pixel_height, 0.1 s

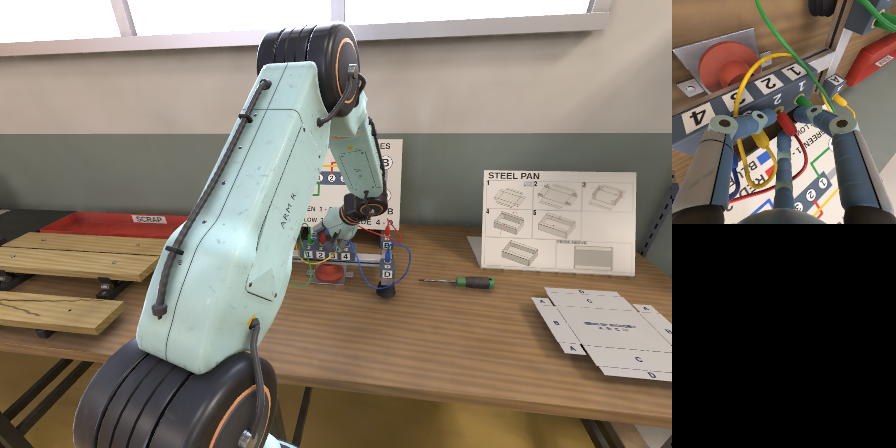R -47 450 759, -46 73 51, -50 -69 53, 25, tips 0 -18 145, 19 11 147, -19 11 146. Base. Camera 578, -1 47 88, 100 3 0

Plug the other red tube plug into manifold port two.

R323236131492497493502t500495501i500500500m501500500 B500500500
